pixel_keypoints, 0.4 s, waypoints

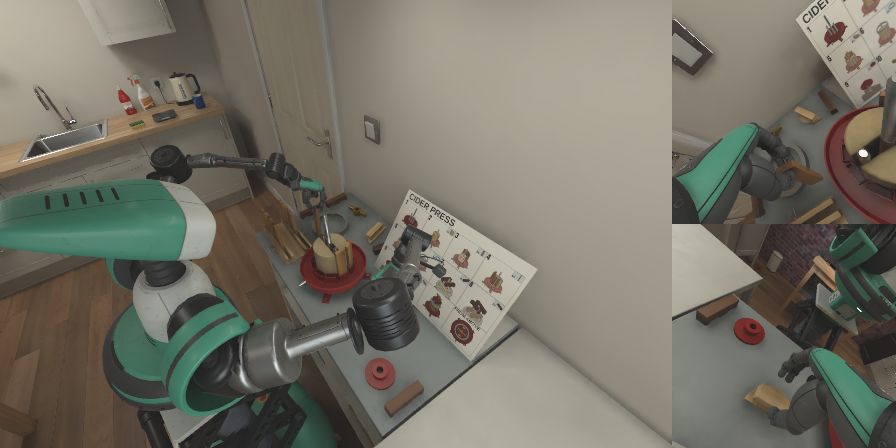R 153 237 874, 12 76 64, -84 42 -35, 44, tips 15 18 124, 24 76 125, 6 76 125, -10 40 66, -21 38 59. L -71 -55 1078, 8 78 63, -88 35 -33, 6, tips 15 -35 124, 24 -55 125, 7 -56 125, -9 -41 57, -21 -40 52. Base. Camera 831, -11 -76 -64

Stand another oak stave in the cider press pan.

R552581500t500500500i500500500m500500500r500500499l500500500 L510429449507478449510477445t503482493i498510496m499509496r499498499l500499499 B500500500
